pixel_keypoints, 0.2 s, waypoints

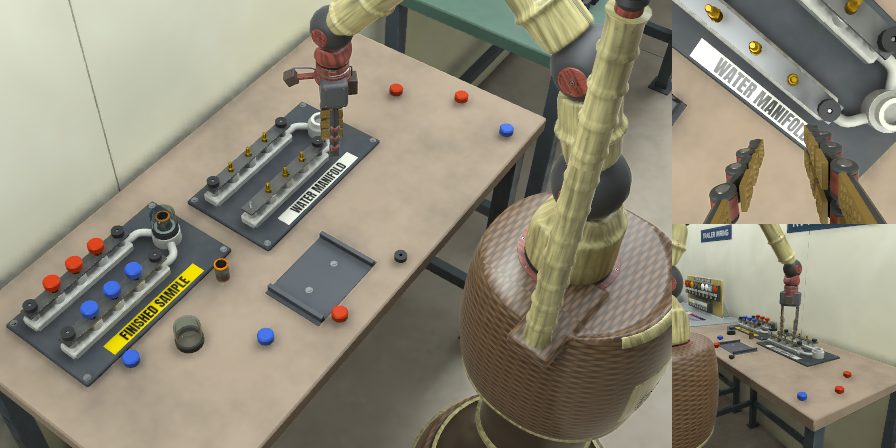R -6 -173 1864, 0 65 76, -9 -75 65, 40. Base. Camera 2297, 0 -66 -76

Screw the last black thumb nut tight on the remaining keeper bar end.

R503317492507398493500369492
